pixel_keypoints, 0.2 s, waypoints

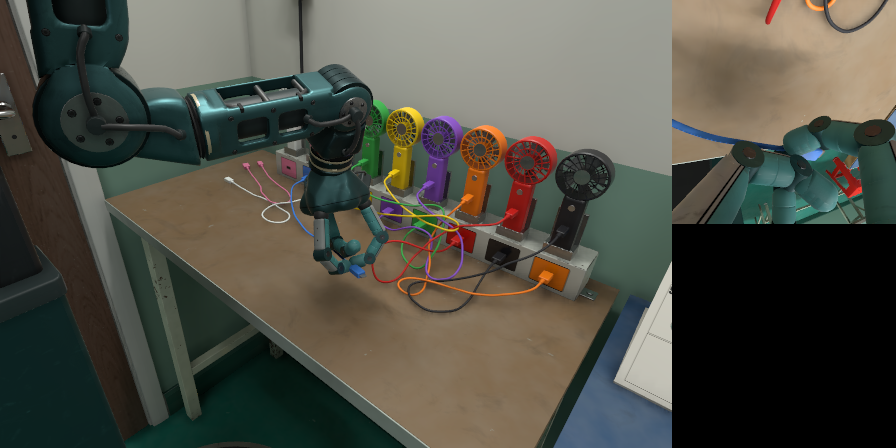R 20 70 609, 21 97 13, 45 2 -89, 15, tips 0 29 104, 8 4 133, -8 5 133. Base. Camera 439, 1 -86 -50

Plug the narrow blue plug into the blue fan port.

R483434547502546543510547568t500500500i487493488m513493488 B500500500
